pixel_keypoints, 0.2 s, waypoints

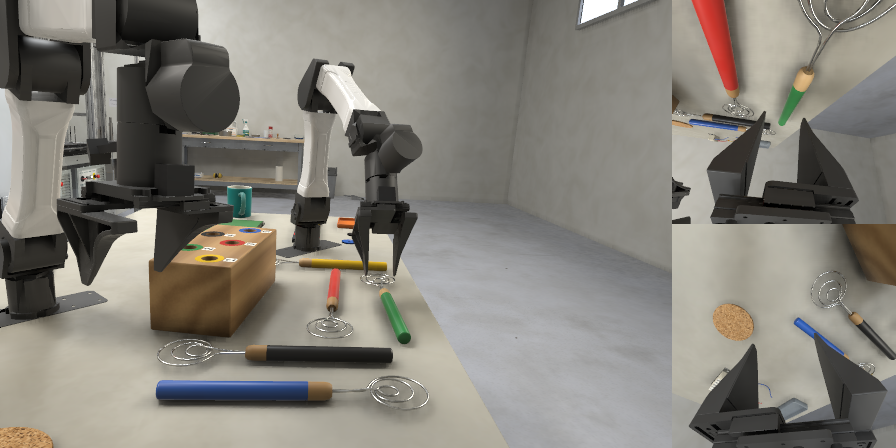R -219 44 478, -7 98 16, 59 -8 81, 75. L 77 78 798, 0 92 -39, 100 3 7, 46. Camera 298, 5 -98 -20

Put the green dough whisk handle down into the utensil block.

R289388500242574500329552500 L540472499564566499523565499
